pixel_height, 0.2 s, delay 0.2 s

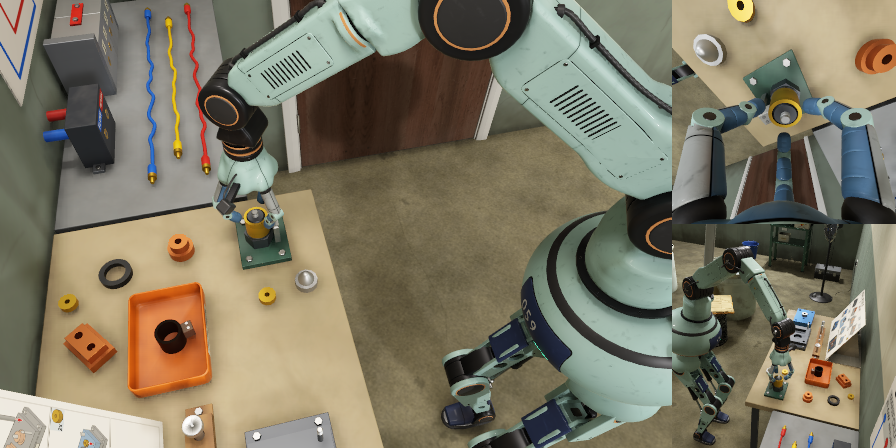R -139 703 574, 0 100 0, -72 0 70, 49, tips 0 -33 146, 29 16 146, -27 16 146. Base. Camera 794, 0 79 61, 100 0 0

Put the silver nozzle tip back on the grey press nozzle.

R266210125500435500504t500498501i501501500m498501500 B500500500
